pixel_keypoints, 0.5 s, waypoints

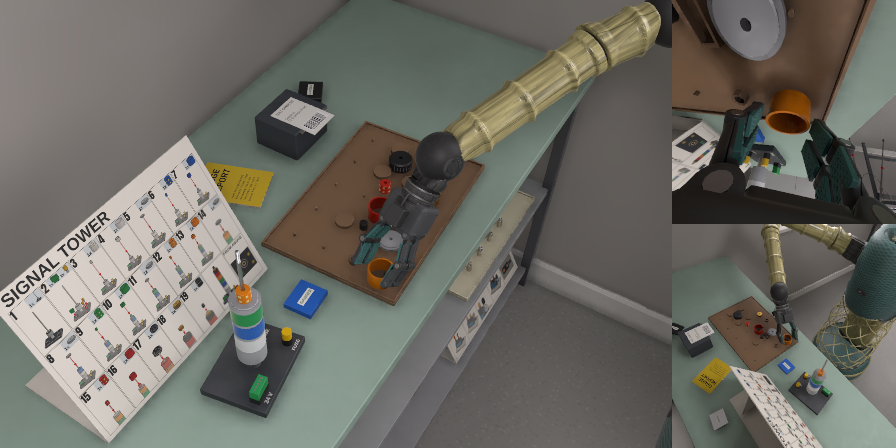R 77 78 1385, -45 84 31, 67 54 -51, 62. Base. Camera 1122, 0 -68 -74

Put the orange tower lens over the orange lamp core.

R572480499530549495553577504 B500500500
